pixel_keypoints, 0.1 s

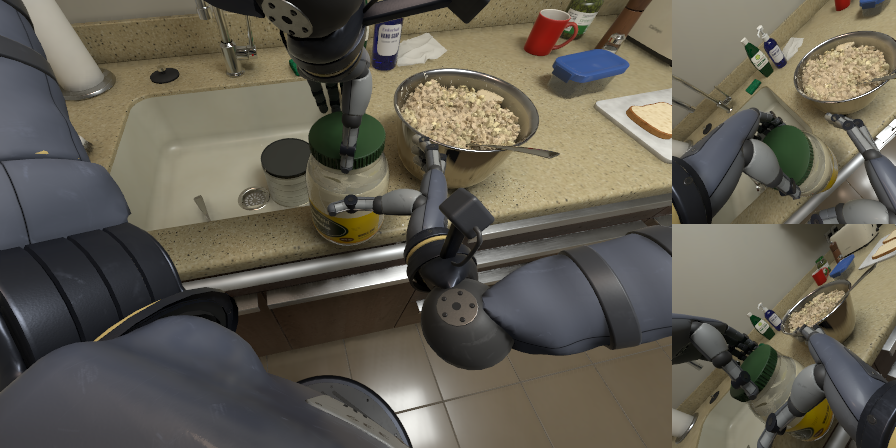R 48 -72 396, -69 -44 58, 71 -58 40, 96, tips 15 -37 106, 21 130 107, 4 131 108, -12 131 105, -31 125 83. L 24 -118 385, 10 60 80, -6 80 -60, 92, tips 6 9 123, 22 -96 125, 4 -100 125, -11 -98 121, -28 -92 108. Camera 1346, 0 -57 -82

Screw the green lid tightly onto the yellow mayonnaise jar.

R616473498505454498561387498t500500500i500500500m500500500r500500500l500500500 L511204484516397501518328479t502455501i497526500m500516500r501507501l500500500
